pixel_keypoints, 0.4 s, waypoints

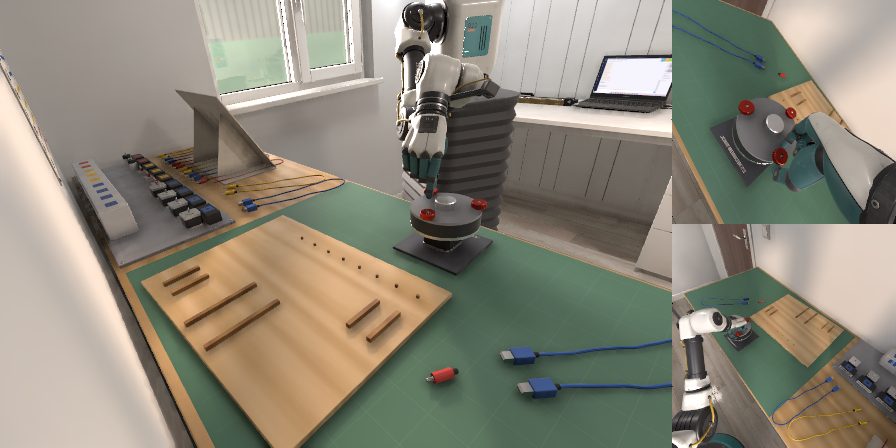R 190 -73 686, 8 87 48, -37 48 -80, 16, tips 15 25 124, 15 69 126, 7 43 69, -10 40 61, -22 39 55. Base. Camera 387, -9 -87 -48

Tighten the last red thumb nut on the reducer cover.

R597354500586440502601448496t500500500i500500500m500499503r500500504l500500504 B500500500
